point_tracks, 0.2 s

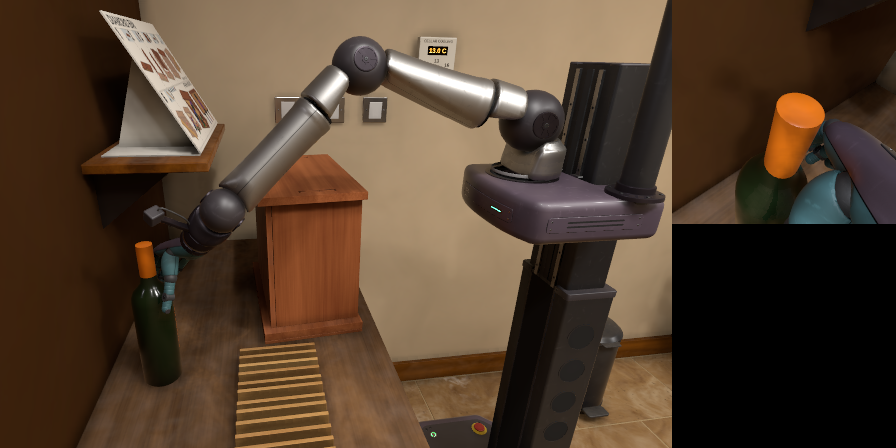R -347 135 837, -33 94 9, -64 -29 71, 95, tips 15 -8 124, 21 102 125, 4 102 125, -13 102 122, -28 100 105. Base. Camera 631, 2 -93 -37
0: (174.0, 234.7, 0.826)
1: (166.2, 305.7, 0.796)
2: (145.7, 281.3, 0.878)
3: (0.015, -0.008, 0.124)
4: (0.021, 0.102, 0.125)
5: (0.004, 0.102, 0.125)
6: (-0.013, 0.102, 0.122)
7: (-0.028, 0.100, 0.105)
base: (0.000, 0.000, 0.000)

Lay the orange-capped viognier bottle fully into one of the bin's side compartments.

0: (171.3, 244.2, 0.828)
1: (163.2, 315.4, 0.798)
2: (143.0, 290.0, 0.880)
3: (0.015, -0.007, 0.124)
6: (-0.012, 0.102, 0.122)
7: (-0.028, 0.102, 0.104)
